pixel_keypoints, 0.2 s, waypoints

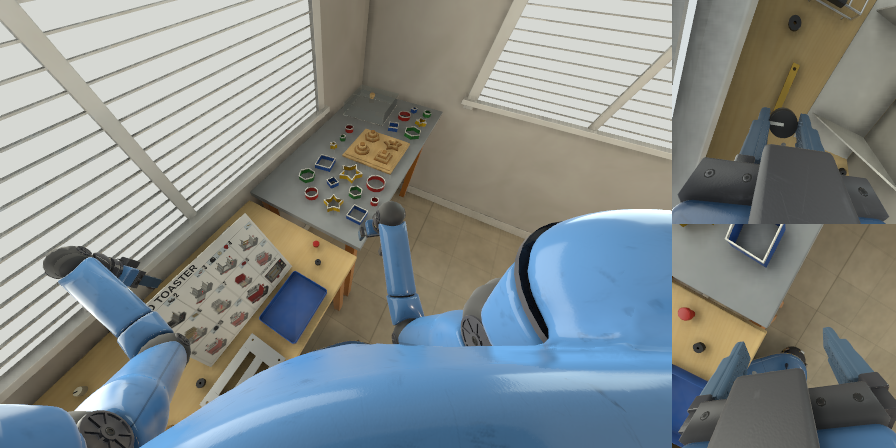R 143 40 834, -4 30 95, 99 -13 8, 94. L -598 184 719, 9 43 90, 96 20 -19, 35. Base. Camera 874, 0 -56 -83

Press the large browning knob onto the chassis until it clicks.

R544501497522517498552512498 L277572498319587500309582497 B483533524
